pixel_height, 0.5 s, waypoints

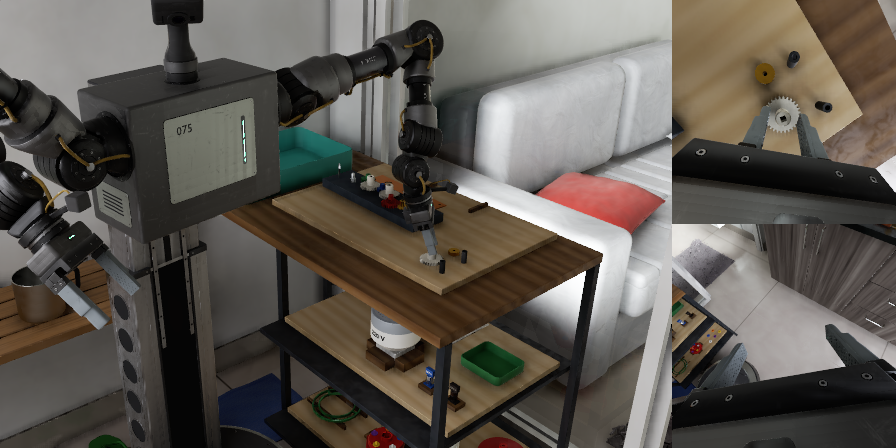R -312 576 935, 68 71 -18, -11 -14 -98, 110. L 243 881 1698, 30 95 -4, -15 1 -99, 38. Base. Camera 943, 0 44 90, 100 0 0

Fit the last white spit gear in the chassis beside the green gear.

R115300367 L431248050499500499462 B500500500
